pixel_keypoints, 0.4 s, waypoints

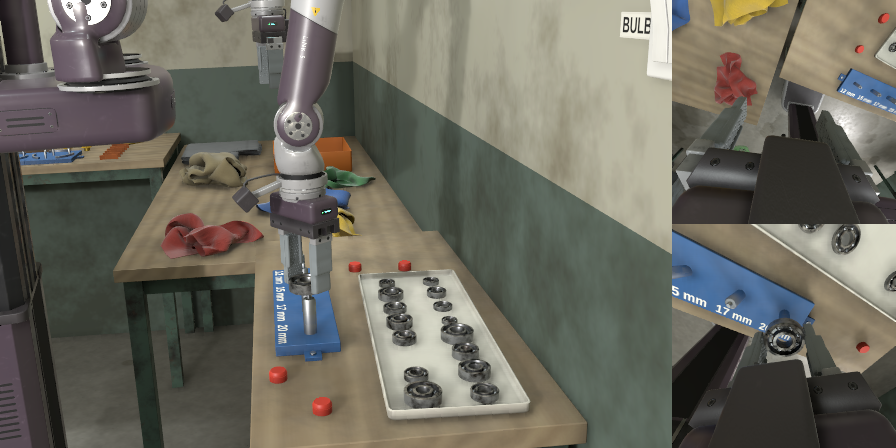R -41 78 1075, 4 96 28, 67 19 -72, 50. L -127 -284 1490, 4 96 29, 27 26 -93, 94. Base. Camera 473, -4 -96 -28

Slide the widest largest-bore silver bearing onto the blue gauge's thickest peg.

R467473503458586500484602507 L431190500441288500430280500 B500500500
